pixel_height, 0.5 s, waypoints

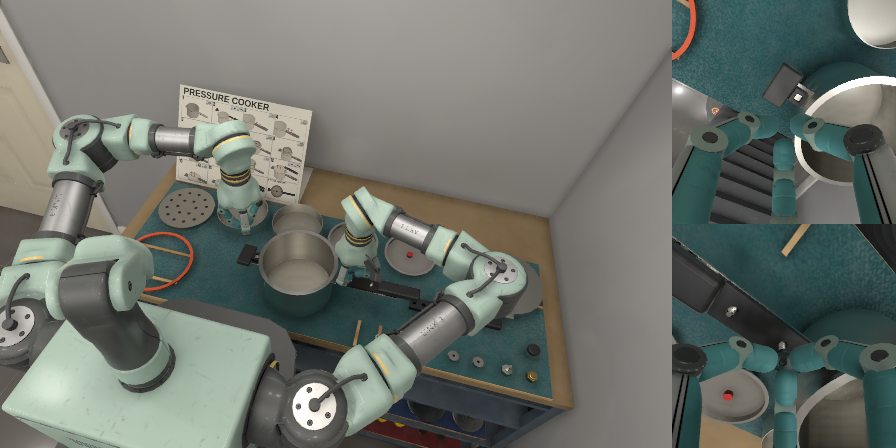R 98 845 553, 0 100 0, -100 0 6, 11, tips 0 -14 133, 13 6 133, -9 7 133. L -164 749 621, 0 100 0, 66 1 75, 13, tips 0 15 147, 12 -7 146, -12 -7 146. Base. Camera 976, 5 76 64, 100 -7 0

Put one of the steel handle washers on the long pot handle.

R349279106497500498489t500517486i478490479m519486482 L243223226500500500501t500500500i500500500m500500500
